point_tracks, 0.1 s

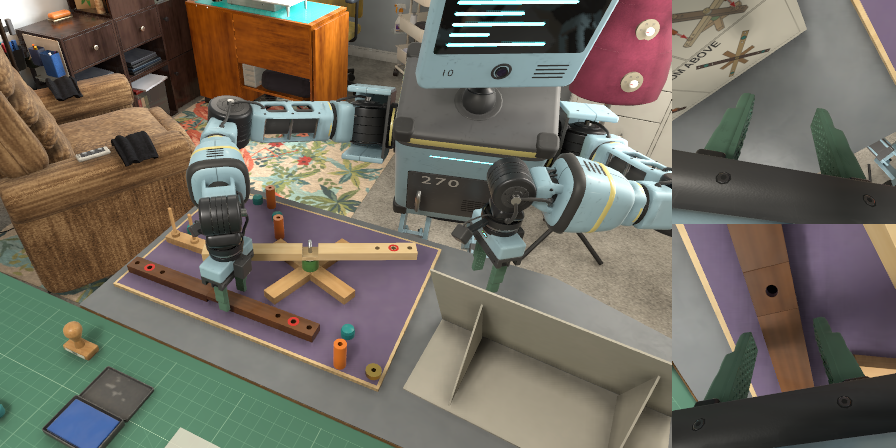R -211 146 1032, -2 78 63, 42 -56 71, 51. L 284 97 957, -1 78 63, -23 -61 76, 51. Base. Camera 798, 1 -78 -62
0: (225.3, 250.6, 0.957)
1: (221.9, 305.9, 1.007)
2: (241.5, 283.0, 1.057)
10: (498.0, 225.3, 0.882)
11: (476.1, 261.6, 0.984)
12: (493.0, 287.6, 0.930)
base: (0.000, 0.000, 0.000)

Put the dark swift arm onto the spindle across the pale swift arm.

0: (226.4, 256.4, 0.966)
1: (223.1, 311.0, 1.016)
2: (242.4, 288.0, 1.067)
10: (498.1, 225.3, 0.882)
11: (476.1, 261.6, 0.984)
12: (493.0, 287.6, 0.930)
